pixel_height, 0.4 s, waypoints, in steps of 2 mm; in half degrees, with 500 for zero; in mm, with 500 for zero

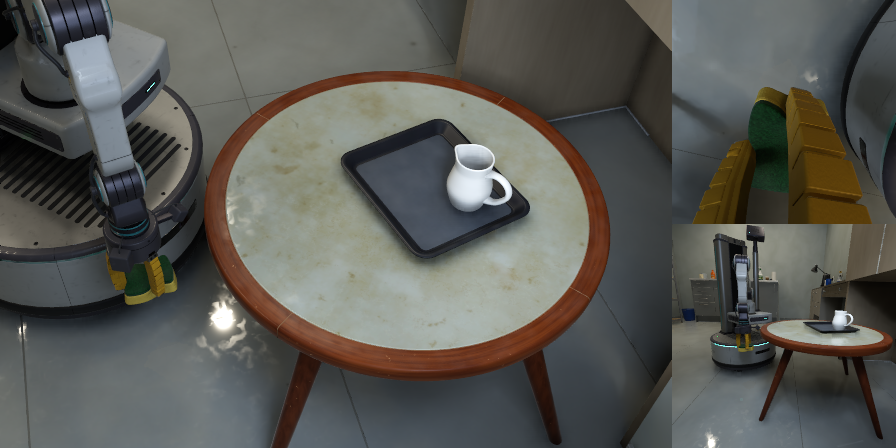R -299 1164 883, 0 100 0, -77 0 64, 52. Camera 1438, 2 75 66, 100 -3 0

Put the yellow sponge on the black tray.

R126237194500504500496
